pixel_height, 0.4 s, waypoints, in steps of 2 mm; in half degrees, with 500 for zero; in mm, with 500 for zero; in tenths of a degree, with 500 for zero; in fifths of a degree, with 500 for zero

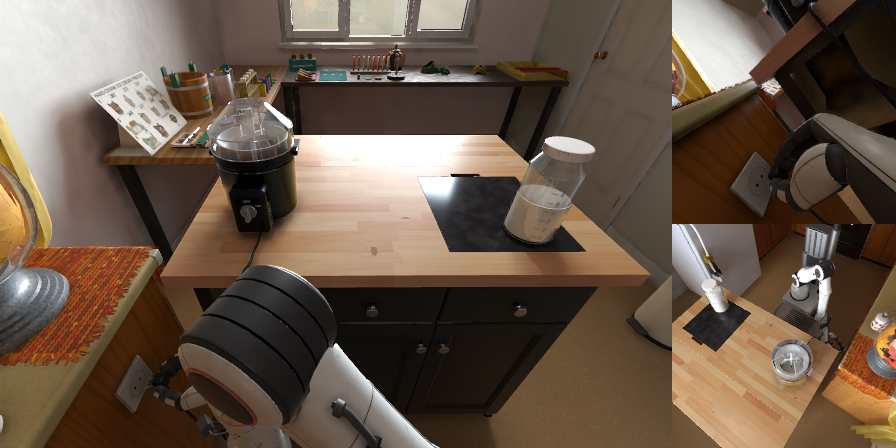R -369 679 317, -96 27 6, 4 -7 100, 22, tips 22 43 176, 34 87 178, 10 85 177, -15 61 80, -31 59 72. Base. Head 0 38. Camera 1398, 0 61 79, 100 0 0

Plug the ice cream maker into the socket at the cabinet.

R161380363504505501486t507540484i496479492m498483492r500500500l501500500 B500500500 E497501
